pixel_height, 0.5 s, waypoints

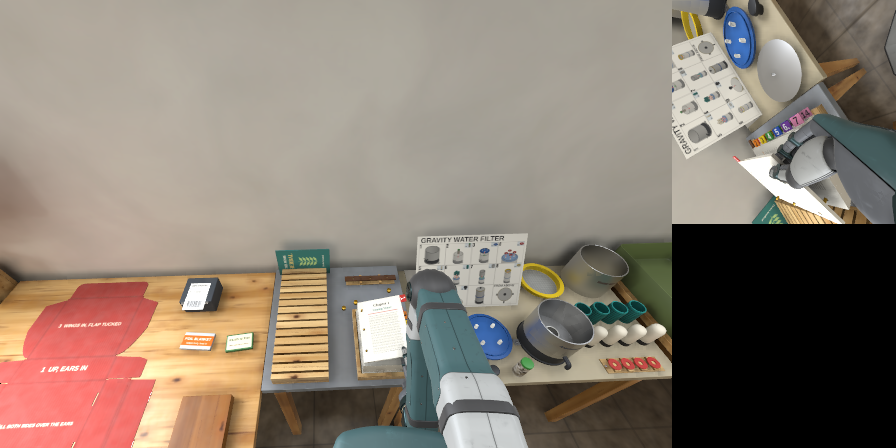R 205 886 364, -15 -20 97, 25 94 24, 1, tips 15 38 125, 21 54 125, 4 54 126. Base. Camera 1028, 0 70 72, 100 0 0

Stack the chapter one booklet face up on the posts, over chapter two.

R404355135483500500499t500499500i500501500m500501501 B500500501
